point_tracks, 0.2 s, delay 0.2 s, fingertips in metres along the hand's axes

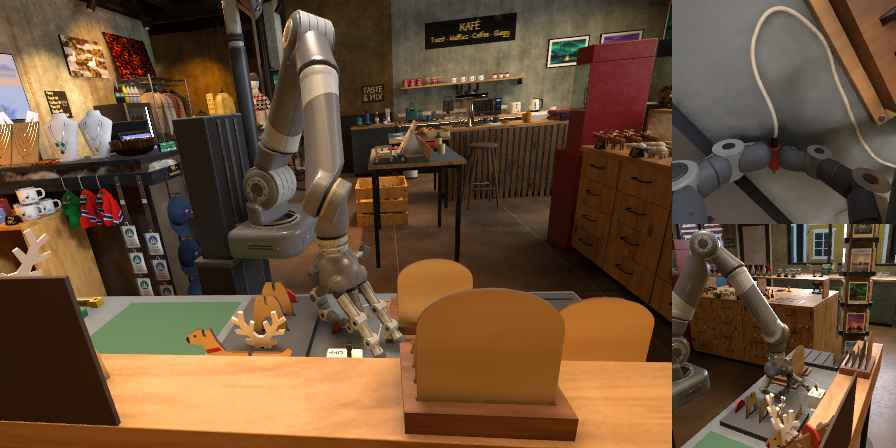R 14 215 741, 11 95 30, 69 14 -71, 5, tips 0 -24 158, 30 120 161, 0 4 156, -30 122 159. Base. Camera 454, -8 -94 -32
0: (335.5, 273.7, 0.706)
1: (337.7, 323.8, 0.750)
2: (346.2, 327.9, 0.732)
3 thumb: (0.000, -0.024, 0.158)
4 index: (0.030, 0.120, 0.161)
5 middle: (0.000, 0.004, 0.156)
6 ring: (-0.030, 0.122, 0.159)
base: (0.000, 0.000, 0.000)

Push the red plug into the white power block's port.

0: (339.1, 269.8, 0.671)
1: (341.2, 323.3, 0.713)
2: (349.7, 325.6, 0.702)
3 thumb: (0.000, -0.003, 0.148)
4 index: (0.030, 0.108, 0.170)
5 middle: (0.000, -0.018, 0.143)
6 ring: (-0.030, 0.109, 0.168)
